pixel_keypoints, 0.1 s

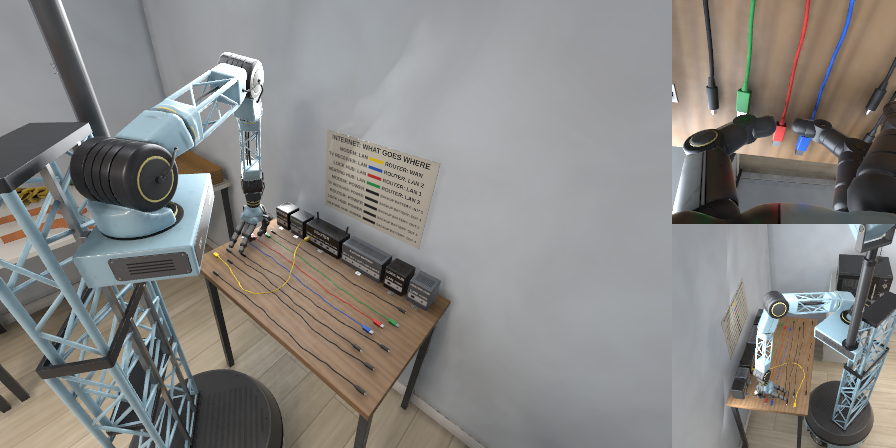R -377 64 1442, -6 85 52, -52 42 -75, 18, tips 0 -22 158, 30 124 157, 0 20 160, -30 125 157. Base. Camera 881, 5 -83 -55

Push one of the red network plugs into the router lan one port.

R418487501423517501417522501t500500500i500500500m500500500r500501500 B500500500
